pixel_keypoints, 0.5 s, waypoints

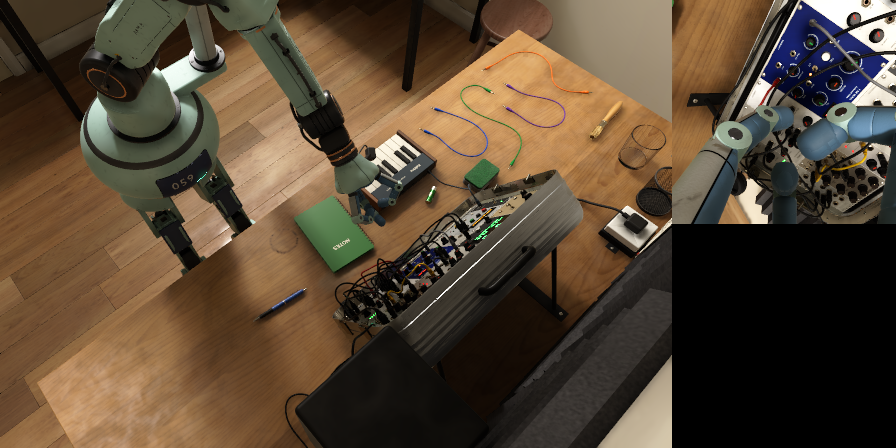R 93 -9 1067, 49 80 34, 45 10 -89, 9, tips 0 0 147, 17 9 108, -16 10 108. Base. Camera 1099, -3 -50 -87

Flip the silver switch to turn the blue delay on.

R472382465498457466505458466t500500500i500501500m500500500 B500500500
